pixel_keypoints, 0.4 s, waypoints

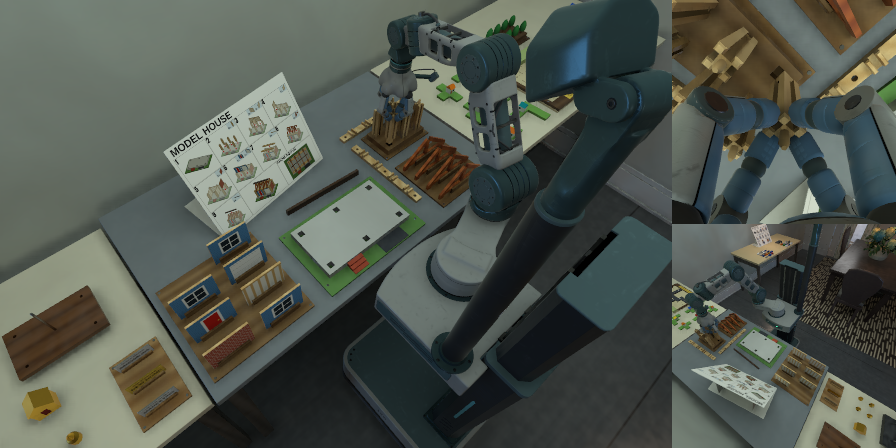R 175 -336 1267, 0 56 83, -76 54 -36, 18, tips 0 -18 157, 18 0 157, 0 19 157, -18 0 157. Base. Camera 1819, 0 -57 -82

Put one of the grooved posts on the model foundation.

R543327414542375419537380423t500509495i486500493m500486492r514500492 B500500500
